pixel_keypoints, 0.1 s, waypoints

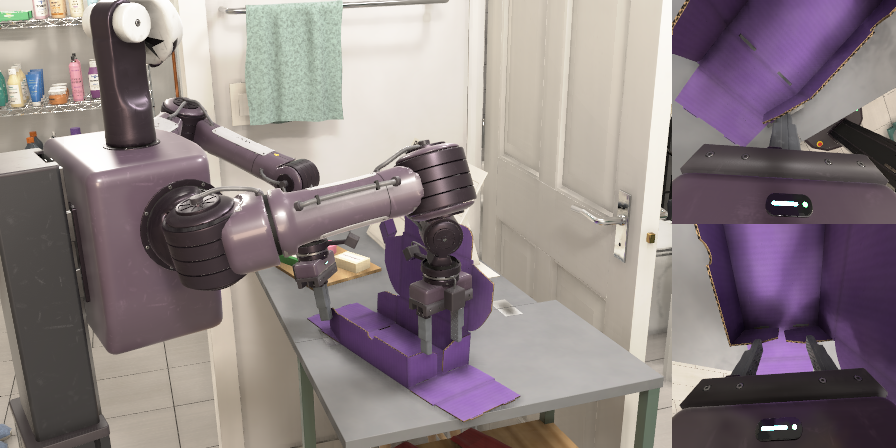R 191 210 1368, 5 94 33, 81 -23 53, 63. L -21 184 1550, 20 97 17, -32 22 -92, 0. Base. Camera 716, -4 -95 -32

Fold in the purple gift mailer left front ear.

R605593503586695501621673503 L497549502508635501511630501 B500500500
